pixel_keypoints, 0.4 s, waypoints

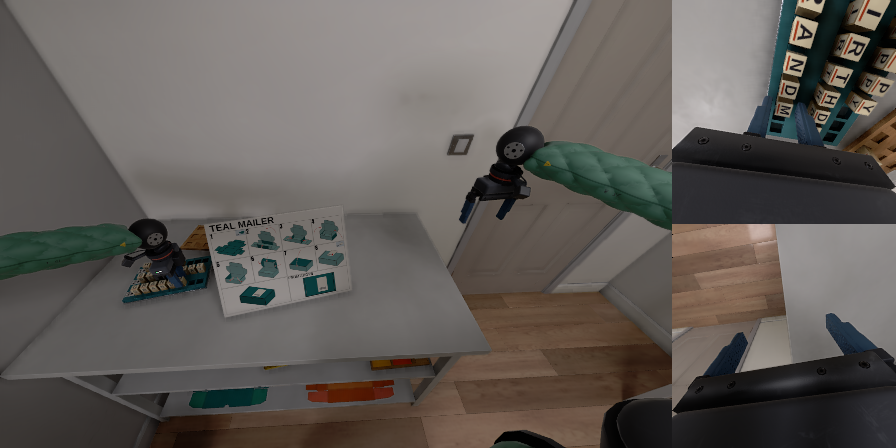R 430 -22 658, 0 78 63, -99 9 -12, 110. L -536 189 770, -1 78 63, -24 -61 75, 33. Base. Camera 1480, 0 -78 -63

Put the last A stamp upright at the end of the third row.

R663433499664485499624491499 L332516506350547506345563505 B500500500
